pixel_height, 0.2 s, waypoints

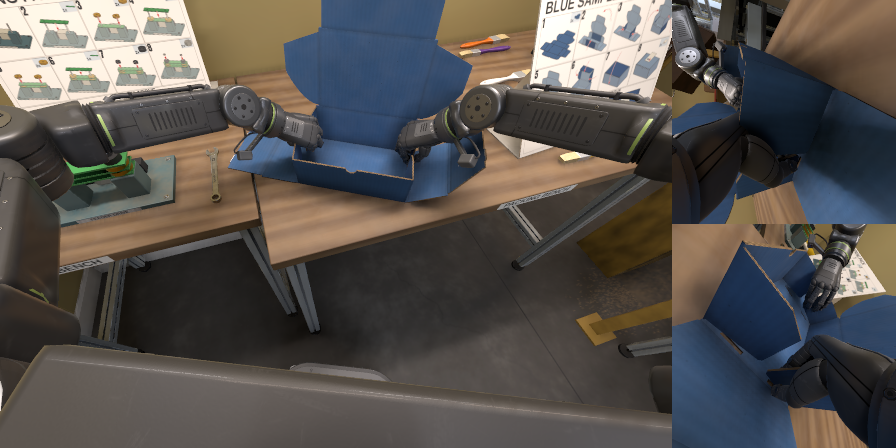R 165 447 460, 7 97 25, -97 0 26, 0, tips 12 29 104, 17 39 104, 3 41 104, -10 42 101, -23 50 91. L -59 440 498, 14 81 58, -97 0 24, 0, tips 13 -29 103, 18 -38 104, 6 -39 103, -10 -40 102, -23 -40 92. Base. Head 6 57. Camera 466, 0 84 54, 100 0 0

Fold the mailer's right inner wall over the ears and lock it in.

R406158019499500500500t500499500i500501500m500502500r500502500l500502500 L309148018503499499500t504472485i497517490m499505497r501504498l501501500 B500500500
